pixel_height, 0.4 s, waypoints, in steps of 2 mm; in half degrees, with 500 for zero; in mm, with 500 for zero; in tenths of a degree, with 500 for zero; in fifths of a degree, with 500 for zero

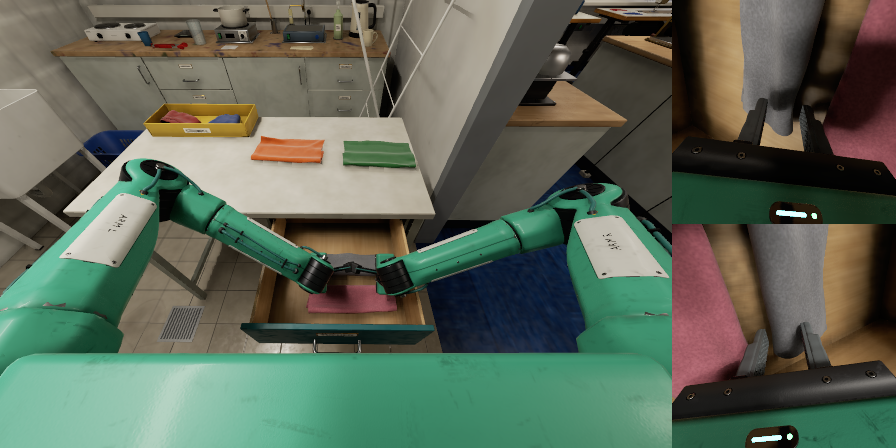R 140 676 331, 0 88 48, 0 -48 88, 38. L -51 678 335, 0 88 47, 0 47 -88, 38. Base. Head 0 52. Camera 1387, 0 79 62, 100 0 0

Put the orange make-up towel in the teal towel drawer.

R383250422482500501500 L315249422481501500501 B500500500 E500500
